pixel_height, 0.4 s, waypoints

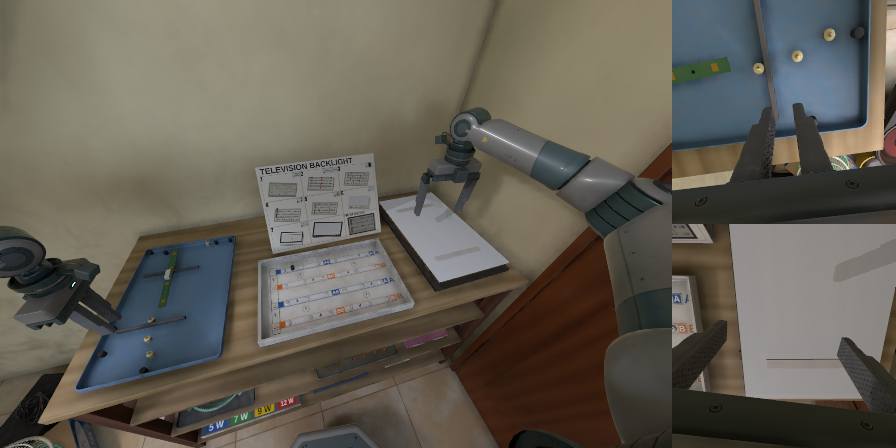R 328 436 572, 0 100 0, 99 0 14, 128. L -543 534 249, 0 100 0, 25 0 -97, 22. Base. Camera 610, 0 66 75, 100 0 0

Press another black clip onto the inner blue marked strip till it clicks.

R437208174500500500500 L089346055499500500500 B500500500
